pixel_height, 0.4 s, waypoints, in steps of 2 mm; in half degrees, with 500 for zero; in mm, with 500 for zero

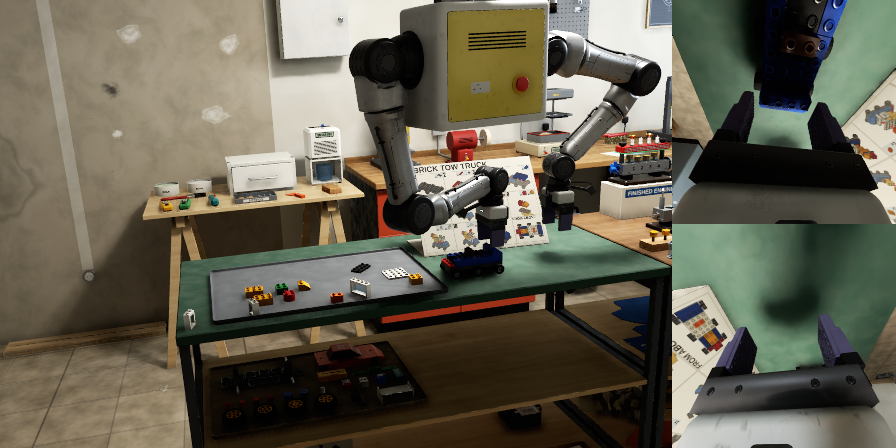R 635 514 1787, 0 100 0, 22 0 -98, 77. L 414 523 1692, 0 100 0, -22 0 98, 68. Camera 1436, -1 26 97, 100 6 0

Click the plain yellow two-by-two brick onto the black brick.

R555222461 L465240460499503500500
